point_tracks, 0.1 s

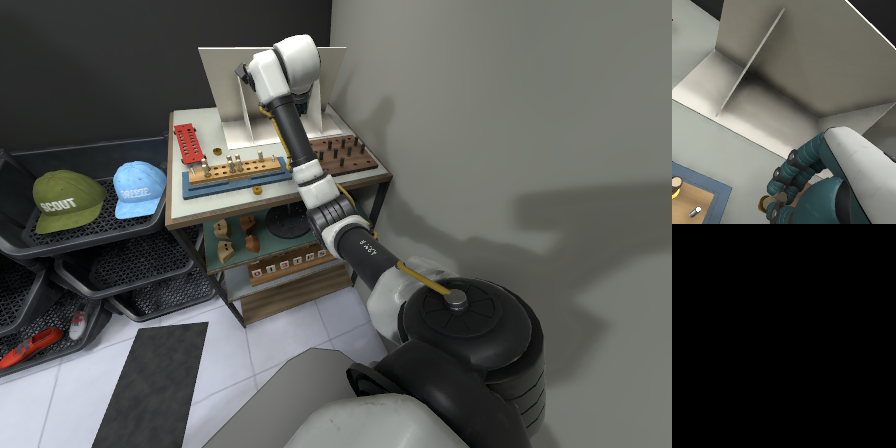R -131 -267 633, -11 59 80, -24 -80 56, 3, tips 15 37 124, 24 56 126, 6 55 125, -10 42 58, -22 41 52. Base. Head -46 45. Camera 456, 9 -64 -76
0: (285.2, 80.5, 0.537)
1: (288.7, 129.9, 0.626)
2: (287.6, 125.2, 0.639)
3: (0.015, 0.037, 0.124)
4: (0.024, 0.056, 0.126)
5: (0.006, 0.055, 0.125)
6: (-0.010, 0.042, 0.058)
7: (-0.022, 0.041, 0.052)
base: (0.000, 0.000, 0.000)
head: (-0.800, 0.779)

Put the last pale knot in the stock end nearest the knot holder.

0: (262.7, 85.3, 0.509)
1: (269.7, 135.9, 0.599)
2: (268.4, 131.6, 0.610)
3: (0.016, 0.045, 0.122)
4: (0.023, 0.051, 0.125)
5: (0.006, 0.052, 0.124)
7: (-0.021, 0.040, 0.053)
